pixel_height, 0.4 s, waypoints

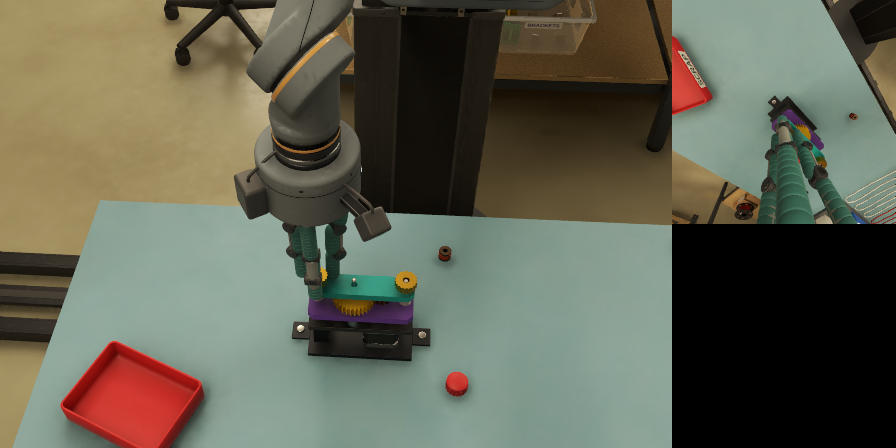R -38 738 560, 0 100 0, 7 0 100, 24. Base. Camera 857, -2 76 65, 100 2 0

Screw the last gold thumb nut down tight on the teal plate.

R315273119500597501495
